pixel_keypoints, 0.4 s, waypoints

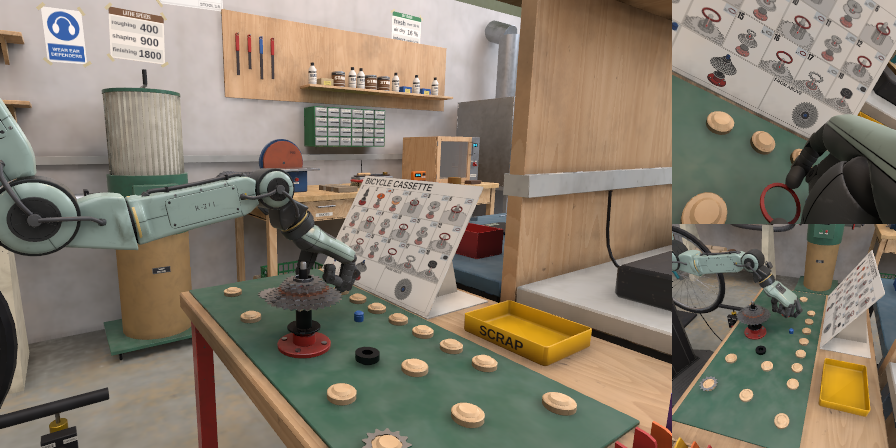R -19 148 878, -4 97 25, 93 -5 36, 21, tips 22 29 129, 23 83 131, 8 54 76, -13 52 68. Base. Camera 340, 0 -98 -18

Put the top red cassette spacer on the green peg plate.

R491550506484634509495631503t500504499i501495499m500500500r500500501
